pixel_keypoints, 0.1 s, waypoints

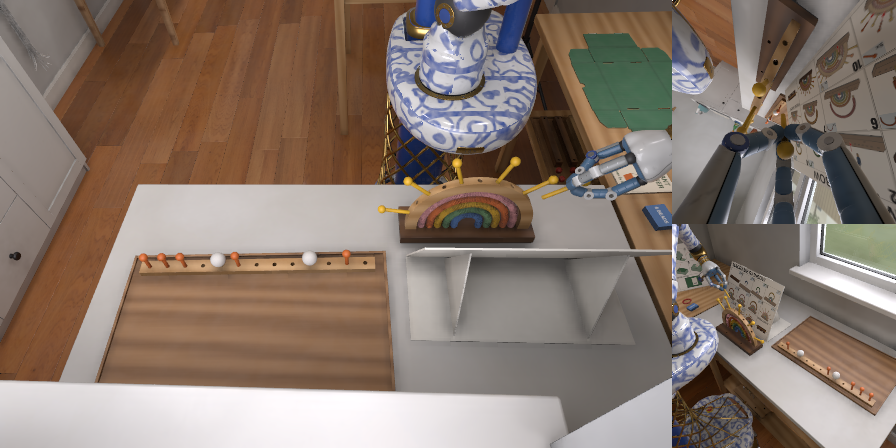R 429 -71 790, -73 38 57, -5 80 -60, 3, tips 0 -8 146, 8 4 146, -10 5 146. Base. Camera 836, -4 -59 -81

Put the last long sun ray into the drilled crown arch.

R833415584757443555760454560t500506497i491495495m509495495 B500500500
